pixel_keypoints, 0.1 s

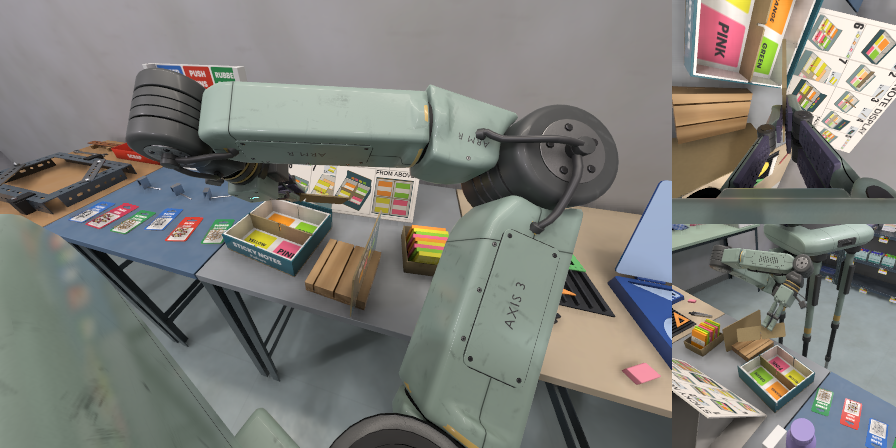R -89 -63 455, 29 15 95, -4 -98 17, 2. Base. Camera 443, 0 -77 -64

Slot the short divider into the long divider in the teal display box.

R409435589445469566443460568 B500500500
